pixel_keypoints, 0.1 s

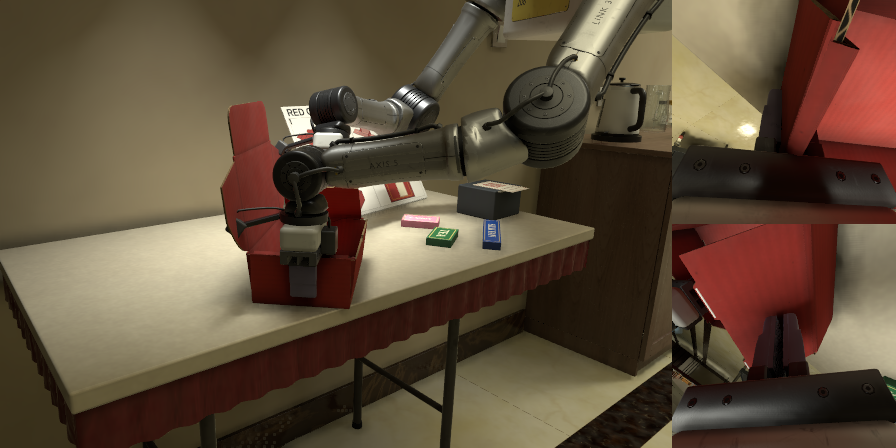R -16 -56 998, -7 97 -22, 12 22 97, 5. L -47 94 810, -1 96 27, 13 -26 96, 9. Base. Camera 338, 1 -96 -27

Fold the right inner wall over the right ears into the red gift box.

R494367482488458481493464521 L468481502470592497467600507 B500500500
